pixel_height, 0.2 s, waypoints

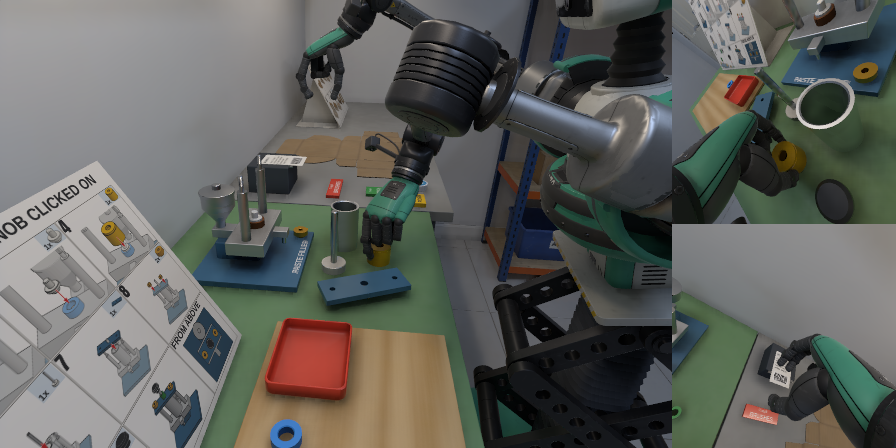R -30 152 927, 0 100 0, -96 0 27, 42, tips 15 18 124, 24 75 125, 6 76 125, -10 40 66, -22 39 59. L 89 394 670, 0 100 1, 63 -1 78, 25, tips 14 -20 124, 14 -74 125, 6 -45 62, -10 -43 56, -22 -41 51. Base. Camera 422, 1 46 89, 100 -2 0

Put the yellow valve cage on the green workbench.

R320092271500500500499t500500500i500500500m500500500r500501500l500501499 L377246029500500500503t500503500i500498500m500500500r500501500l501501501 B500500500
